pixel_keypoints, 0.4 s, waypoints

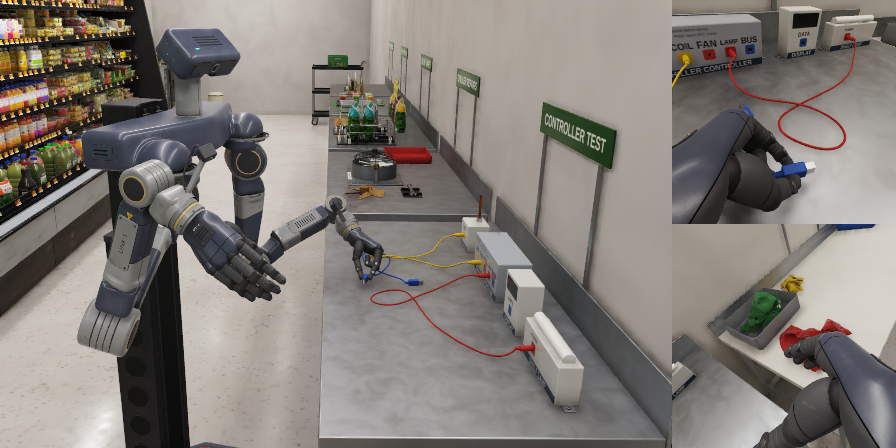R -114 69 1077, 69 50 53, 37 38 -85, 96, tips 15 -12 123, 21 106 124, 4 106 125, -13 107 122, -28 104 102. L 85 142 1811, -10 92 -39, -98 -1 22, 2, tips 16 -33 124, 16 -56 126, 7 -44 63, -10 -41 57, -22 -41 52. Base. Camera 706, 1 -95 -30

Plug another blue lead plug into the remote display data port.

R373507500421539500440584500 L543502472538565475542566479t501486495i502514495m500499499r500498499l500500499 B500500500
